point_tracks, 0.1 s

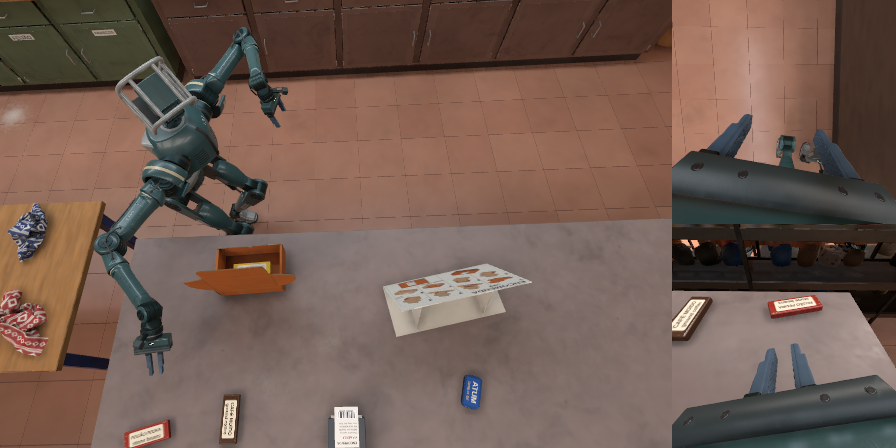R -612 499 1260, 4 99 14, -98 6 -21, 20. L -255 -492 1697, 31 45 84, -21 89 -40, 85. Base. Camera 1414, -4 -42 -91
0: (151.6, 336.0, 1.243)
1: (161.7, 368.5, 1.264)
2: (148.9, 370.2, 1.255)
10: (267.4, 96.7, 1.596)
11: (276.2, 124.9, 1.676)
12: (282.5, 107.1, 1.718)
base: (0.000, 0.000, 0.000)

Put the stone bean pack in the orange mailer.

0: (160.3, 349.1, 1.252)
1: (167.9, 383.5, 1.258)
2: (155.7, 384.3, 1.255)
10: (267.4, 96.8, 1.597)
11: (276.3, 125.0, 1.677)
12: (282.5, 107.1, 1.718)
